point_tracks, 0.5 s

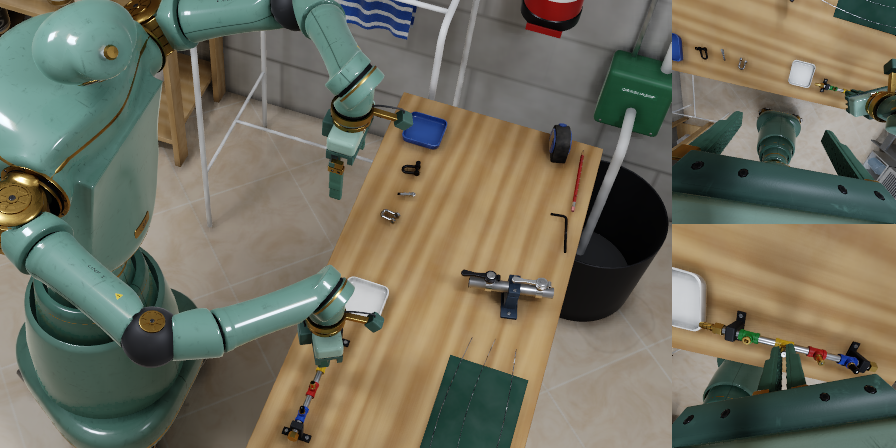R -23 238 1813, -4 60 80, 16 79 -59, 8. L 20 -98 1743, -4 60 80, -34 74 -58, 110. Camera 1656, 4 -60 -80
0: (324.0, 320.8, 1.717)
1: (320.8, 349.6, 1.821)
2: (323.0, 363.0, 1.805)
10: (350.6, 118.1, 1.647)
11: (333.8, 193.4, 1.706)
12: (358.8, 139.4, 1.781)

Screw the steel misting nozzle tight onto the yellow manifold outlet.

0: (324.3, 320.8, 1.717)
1: (326.4, 353.3, 1.817)
2: (317.5, 359.1, 1.809)
10: (350.5, 118.2, 1.647)
11: (333.8, 193.6, 1.705)
12: (358.8, 139.5, 1.780)
